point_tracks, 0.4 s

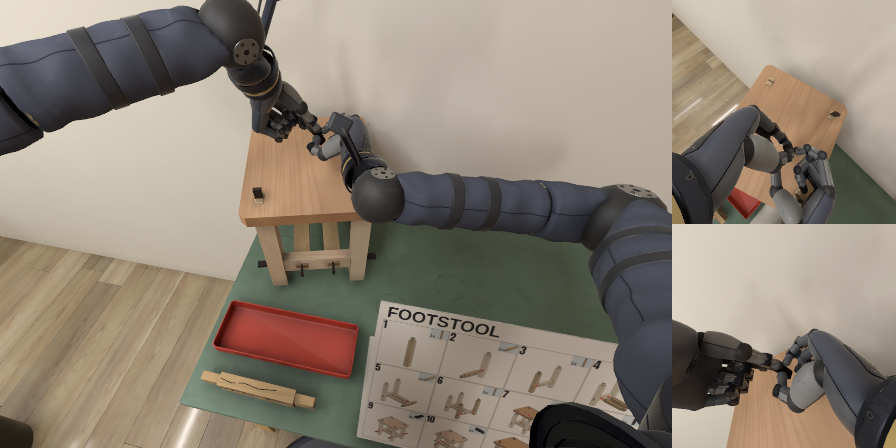R -34 -161 576, -72 -18 67, 54 -75 37, 4, tips 18 33 107, 19 59 107, 6 45 64, -10 42 58, -22 41 52. L -45 -171 560, 69 36 63, 64 11 -76, 0, tips 15 -37 124, 17 -53 126, 6 -44 65, -9 -41 57, -21 -40 52. Base. Head -11 51. Camera 710, 0 -63 -77
0: (368.5, 134.7, 0.496)
1: (312.9, 139.3, 0.572)
2: (320.3, 130.8, 0.581)
3: (0.018, 0.033, 0.107)
4: (0.019, 0.059, 0.107)
5: (0.006, 0.045, 0.064)
6: (-0.010, 0.042, 0.058)
7: (-0.022, 0.041, 0.052)
10: (251.9, 83.5, 0.484)
11: (313.0, 125.7, 0.552)
12: (306.5, 127.1, 0.568)
13: (0.015, -0.037, 0.124)
14: (0.017, -0.053, 0.126)
15: (0.006, -0.044, 0.065)
16: (-0.009, -0.041, 0.057)
17: (-0.021, -0.040, 0.052)
base: (0.000, 0.000, 0.000)
head: (-0.200, 0.886)

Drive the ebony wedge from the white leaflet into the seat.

0: (368.4, 134.9, 0.496)
1: (313.1, 139.1, 0.572)
2: (320.0, 131.2, 0.581)
3: (0.017, 0.033, 0.107)
4: (0.019, 0.058, 0.107)
6: (-0.010, 0.043, 0.058)
7: (-0.021, 0.040, 0.053)
10: (251.8, 83.3, 0.484)
11: (313.1, 125.6, 0.552)
12: (306.4, 127.0, 0.567)
13: (0.015, -0.045, 0.121)
14: (0.018, -0.041, 0.122)
15: (0.006, -0.045, 0.062)
16: (-0.010, -0.042, 0.057)
17: (-0.021, -0.042, 0.051)
head: (-0.198, 0.886)
